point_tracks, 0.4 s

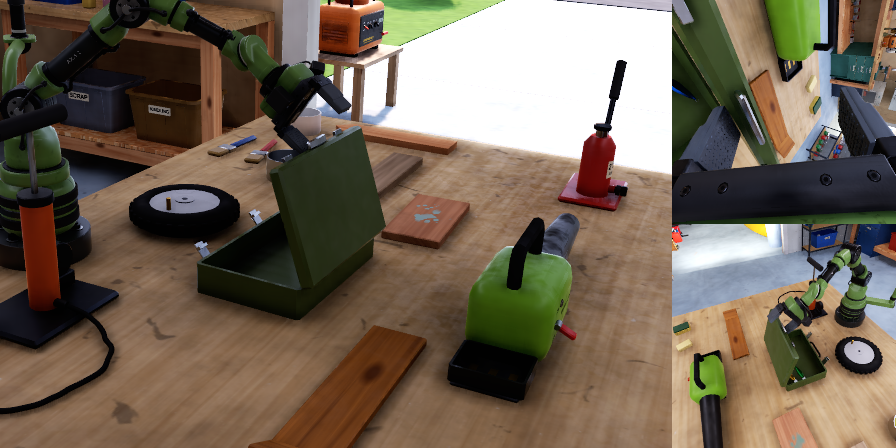R -22 -160 1431, 70 71 -10, 56 -63 -54, 93. Camera 678, 4 -92 -38
0: (271.8, 76.2, 1.443)
1: (303.4, 149.3, 1.461)
2: (341.1, 102.0, 1.400)

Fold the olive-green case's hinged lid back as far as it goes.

0: (299.1, 87.2, 1.426)
1: (341.6, 155.5, 1.432)
2: (372.4, 99.6, 1.374)
